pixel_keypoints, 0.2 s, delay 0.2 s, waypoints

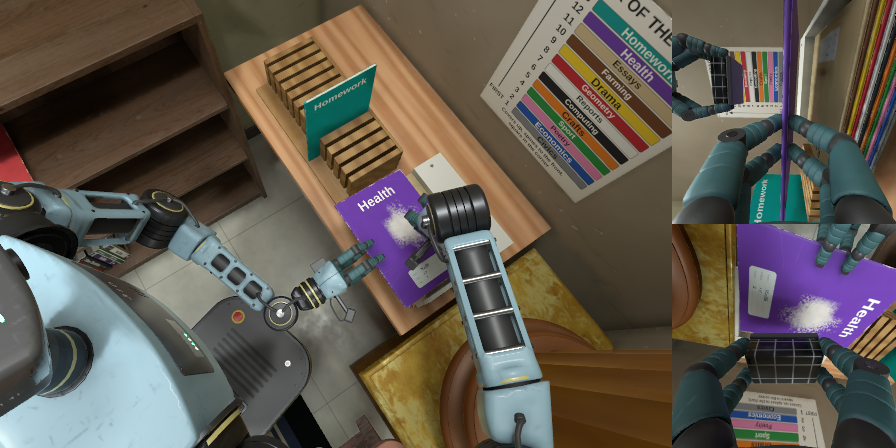R 189 10 729, 15 10 98, -75 -64 18, 67, tips 19 -41 132, 19 42 132, -19 42 132, -19 -41 132. L 76 59 822, 83 -53 19, -3 31 95, 0, tips 19 10 129, 19 -5 131, -19 -6 130, -19 10 130. Base. Camera 1724, 3 -31 -95

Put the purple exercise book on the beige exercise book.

R610496499617526501586488497t500518498i499468494m501468494r501531494 L490594516537549515538545516t500481490i500531477m500529480r500470481 B500500500
